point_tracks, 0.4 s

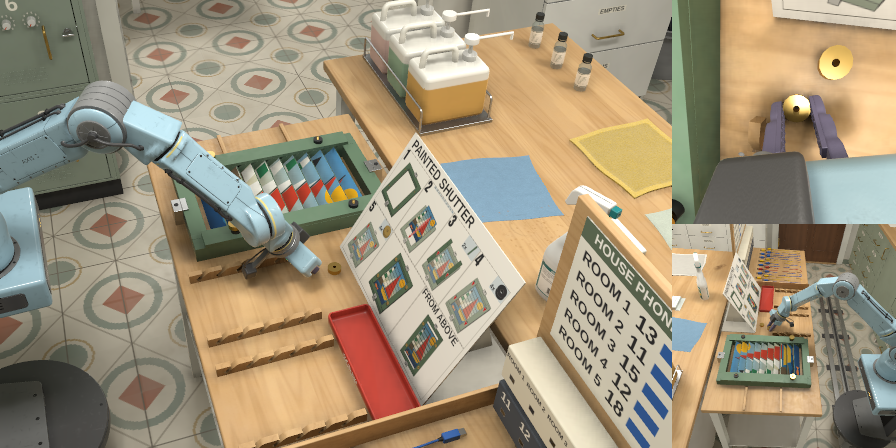R -65 73 1574, 39 42 82, 62 53 -57, 26. Base. Camera 1968, 2 -74 -67
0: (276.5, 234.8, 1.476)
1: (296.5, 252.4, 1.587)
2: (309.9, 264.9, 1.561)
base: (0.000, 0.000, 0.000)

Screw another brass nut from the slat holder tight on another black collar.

0: (276.4, 232.5, 1.472)
1: (300.2, 253.8, 1.576)
2: (306.1, 259.3, 1.565)
